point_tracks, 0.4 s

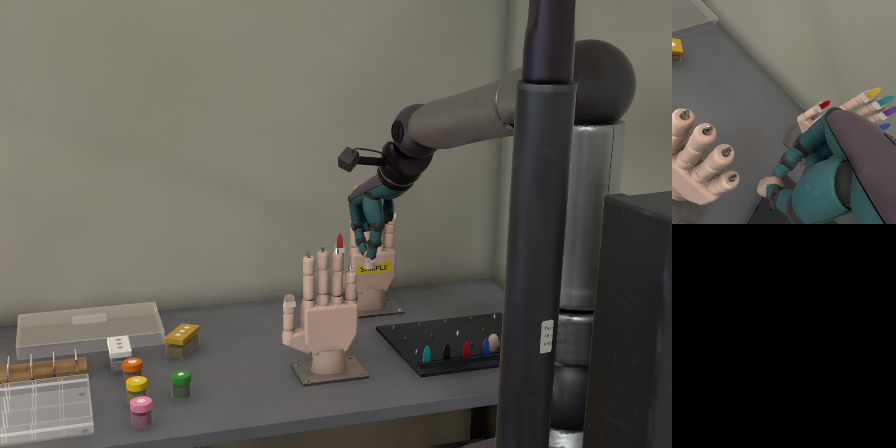R 50 39 1435, -1 96 27, -48 -24 84, 1, tips 15 34 124, 16 55 125, 6 46 63, -10 43 56, -22 42 51. Camera 616, 1 -96 -27
0: (367.6, 174.0, 1.402)
1: (369.5, 249.2, 1.426)
2: (362.8, 245.7, 1.444)
3: (0.015, 0.034, 0.124)
4: (0.016, 0.055, 0.125)
5: (0.006, 0.046, 0.063)
6: (-0.010, 0.043, 0.056)
7: (-0.022, 0.042, 0.051)

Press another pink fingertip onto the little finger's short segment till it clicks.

0: (351.3, 165.7, 1.368)
1: (351.9, 242.9, 1.393)
2: (348.4, 239.1, 1.411)
3: (0.016, 0.046, 0.120)
4: (0.018, 0.043, 0.120)
5: (0.006, 0.045, 0.063)
7: (-0.021, 0.042, 0.051)
